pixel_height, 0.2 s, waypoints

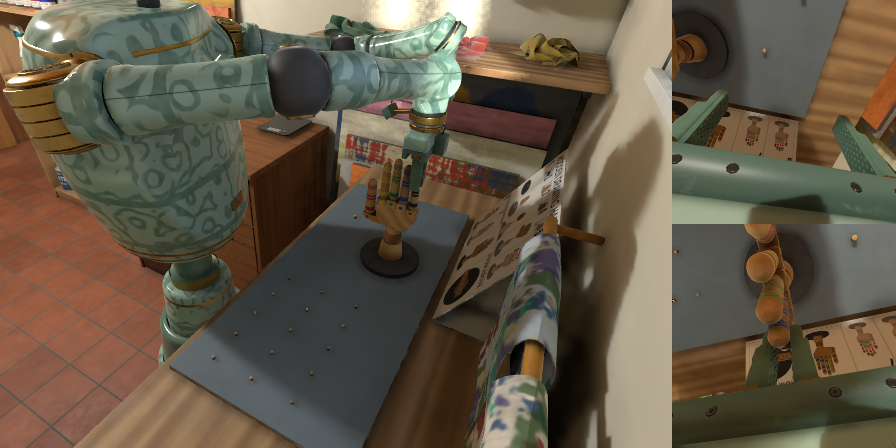R 182 383 701, 1 100 1, 47 -1 88, 14. L 239 342 905, 0 100 0, 47 0 88, 110. Base. Camera 617, 2 58 82, 100 -4 0

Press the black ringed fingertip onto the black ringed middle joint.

R415184228500500501487 L427128274500500500500 B500500500
